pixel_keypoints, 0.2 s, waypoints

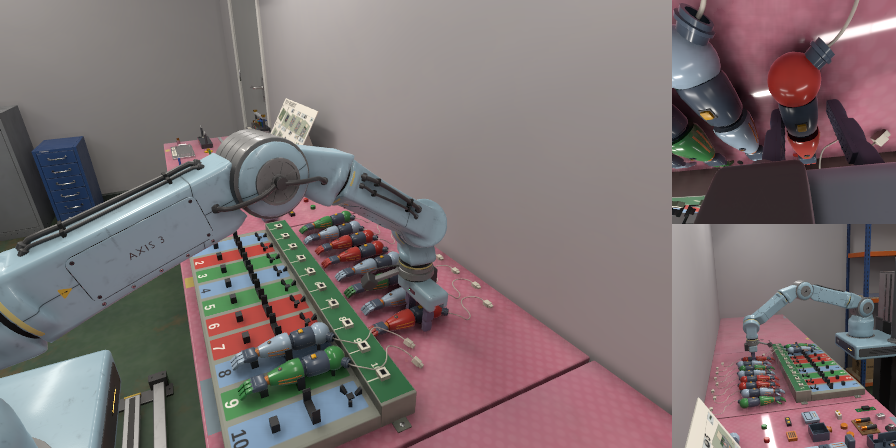R 154 175 783, 3 90 44, 41 39 -82, 43. Base. Camera 492, -3 -90 -44

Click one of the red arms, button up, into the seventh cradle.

R578552501571623480578633521
